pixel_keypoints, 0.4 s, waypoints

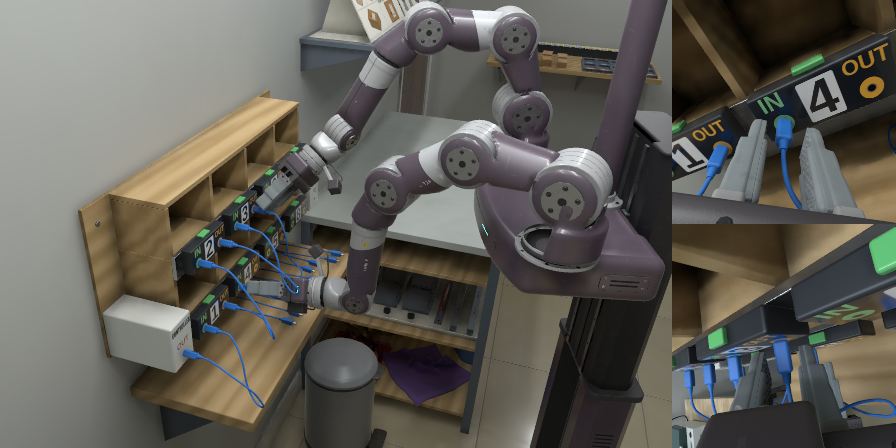R -148 -41 1295, -73 69 1, 23 22 95, 26. L -171 138 1295, -97 -4 25, 24 18 96, 30. Base. Camera 902, 3 -87 -48

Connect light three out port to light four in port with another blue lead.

R490400506446452506453461511 L517613473467602481460597482 B500500500
